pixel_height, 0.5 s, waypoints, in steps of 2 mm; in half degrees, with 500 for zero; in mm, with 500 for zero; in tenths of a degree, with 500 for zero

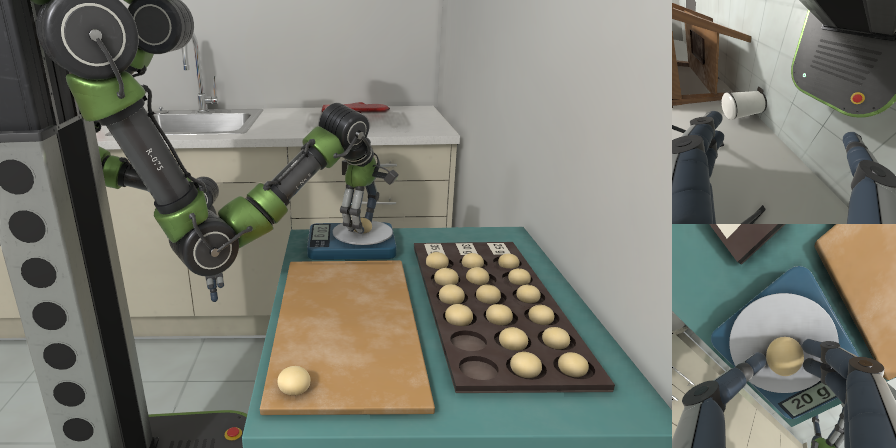R 49 441 1102, 0 100 0, -52 0 -85, 40, tips 0 -29 145, 12 28 147, -12 28 146. L -308 638 1163, 20 76 -62, -24 65 72, 126, tips 0 75 145, 12 -74 147, -12 -74 147. Base. Camera 1351, -1 38 93, 100 2 0

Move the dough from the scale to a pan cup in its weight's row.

R361220455500500500504t500499500i500500500m500501500 L214289356500500500500 B500500500
